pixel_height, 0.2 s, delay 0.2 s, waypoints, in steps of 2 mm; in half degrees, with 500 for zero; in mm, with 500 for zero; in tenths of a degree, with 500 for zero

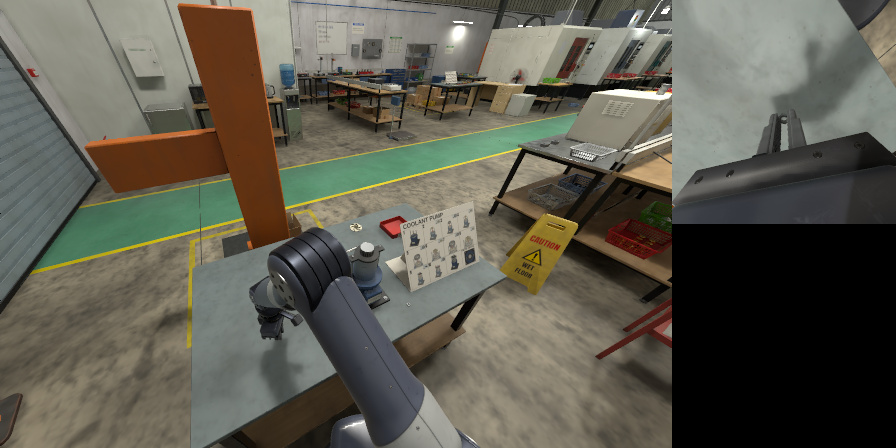R -185 737 363, 1 100 0, -7 0 -100, 12. Base. Camera 1580, 0 61 79, 100 0 0

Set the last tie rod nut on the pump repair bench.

R273346392500509501488
